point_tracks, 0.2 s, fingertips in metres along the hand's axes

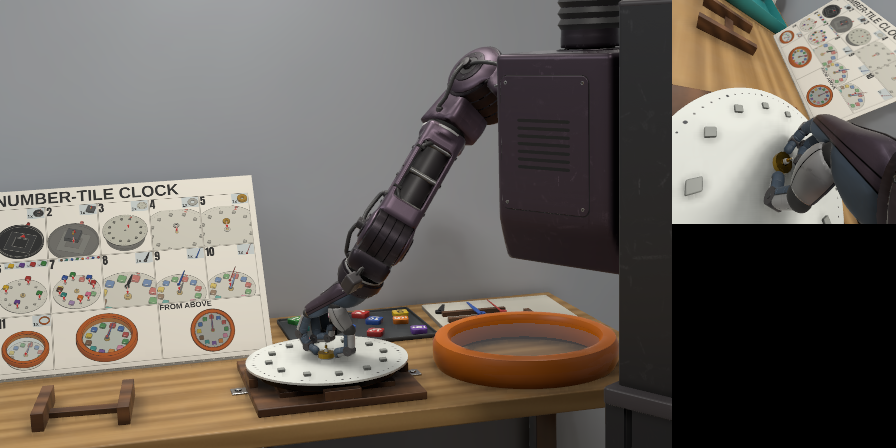R -12 189 1587, 5 98 17, -83 -5 56, 15, tips 15 20 90, 15 59 92, 6 37 59, -8 34 52, -18 33 47. Base. Camera 1276, -4 -98 -17
0: (322.2, 273.4, 1.566)
1: (336.9, 357.6, 1.577)
2: (316.6, 354.6, 1.597)
3 thumb: (0.015, 0.020, 0.090)
4 index: (0.015, 0.059, 0.092)
5 middle: (0.006, 0.037, 0.059)
6 ring: (-0.008, 0.034, 0.052)
7 little: (-0.018, 0.033, 0.047)
base: (0.000, 0.000, 0.000)

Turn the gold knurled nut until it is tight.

0: (322.2, 273.3, 1.567)
1: (338.3, 356.0, 1.585)
2: (313.8, 356.2, 1.589)
4 index: (0.015, 0.058, 0.091)
5 middle: (0.006, 0.037, 0.061)
6 ring: (-0.008, 0.034, 0.053)
7 little: (-0.018, 0.033, 0.048)
